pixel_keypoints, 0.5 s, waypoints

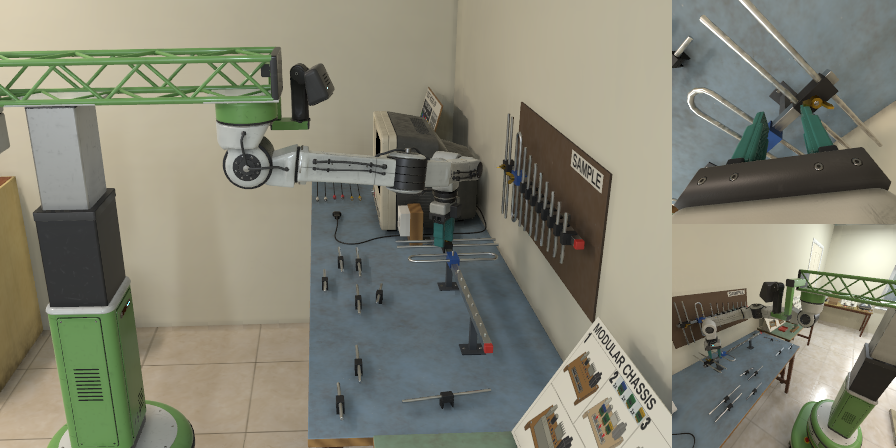R 313 45 2171, 3 93 36, 58 -31 75, 45. Base. Camera 978, -2 -93 -36

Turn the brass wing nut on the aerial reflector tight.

R602457516599520515603510515 B500500500
